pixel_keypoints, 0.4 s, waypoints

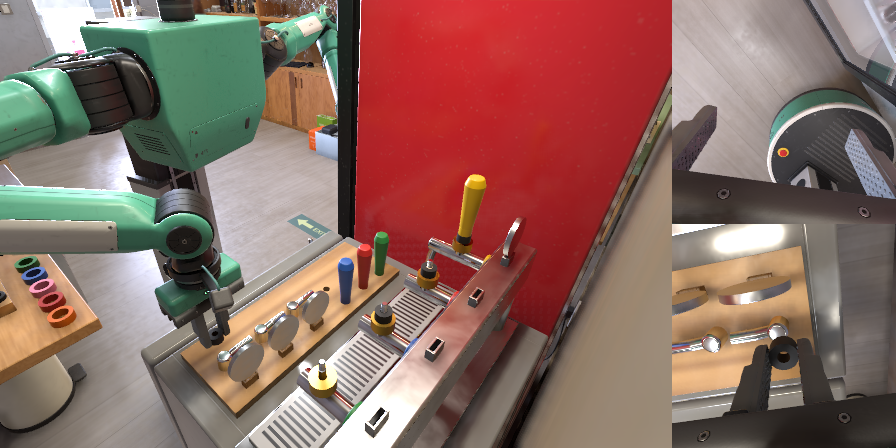R -193 173 590, 1 84 55, -67 41 -62, 23. L 57 -181 1373, 1 84 54, 2 54 -84, 110. Base. Camera 1431, -1 -84 -55

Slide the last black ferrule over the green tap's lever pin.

R407547275427648293414662313 L515379500515437500513415500 B500500500
